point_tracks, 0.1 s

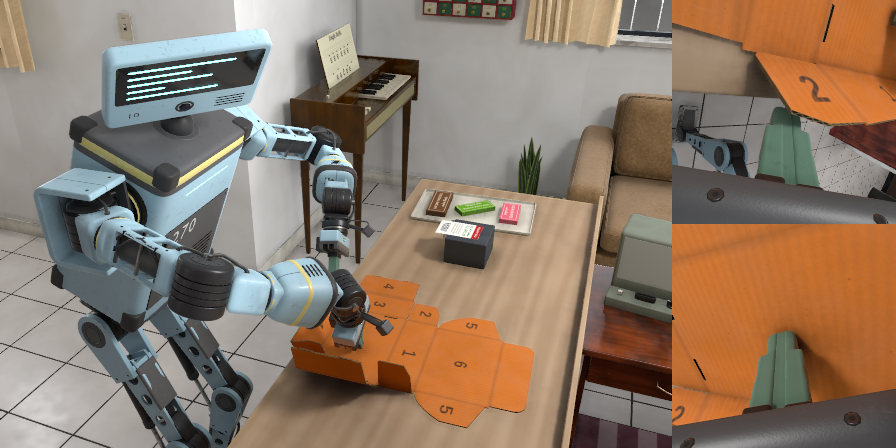R 48 261 1466, 16 61 78, -30 78 -55, 0. L -7 144 1651, -4 97 -23, -27 -23 -93, 0. Base. Camera 935, -2 -88 -47
0: (349.1, 314.2, 1.373)
1: (358.3, 337.6, 1.472)
2: (355.7, 345.6, 1.461)
10: (334.2, 233.9, 1.678)
11: (331.1, 280.6, 1.642)
12: (333.4, 281.8, 1.661)
base: (0.000, 0.000, 0.000)

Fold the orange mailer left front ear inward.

0: (349.2, 317.1, 1.376)
1: (358.1, 340.5, 1.474)
2: (355.5, 348.5, 1.463)
10: (334.8, 233.9, 1.677)
11: (331.7, 280.7, 1.641)
12: (334.0, 281.9, 1.660)
